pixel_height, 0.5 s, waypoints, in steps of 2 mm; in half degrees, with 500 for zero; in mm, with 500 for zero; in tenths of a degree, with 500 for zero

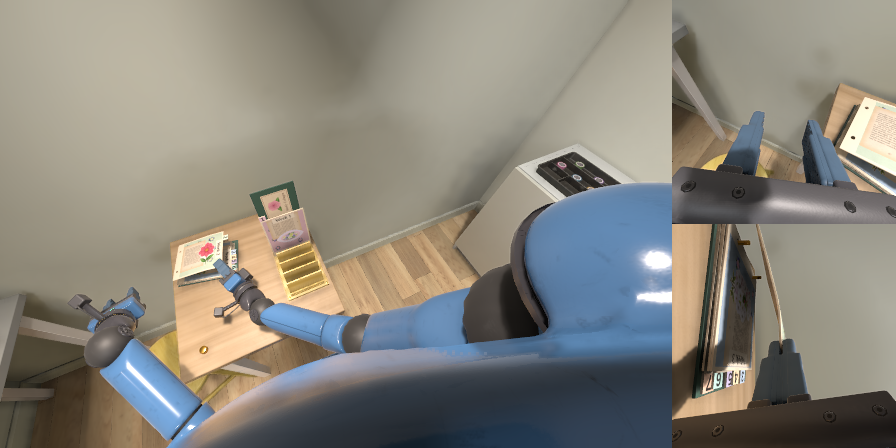R -374 743 339, -74 4 67, -14 -99 -10, 2. L -580 681 210, -57 56 60, 75 5 66, 42. Base. Camera 1620, 0 83 56, 100 0 0

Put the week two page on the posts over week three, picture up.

R220265435500500500498 B500500500
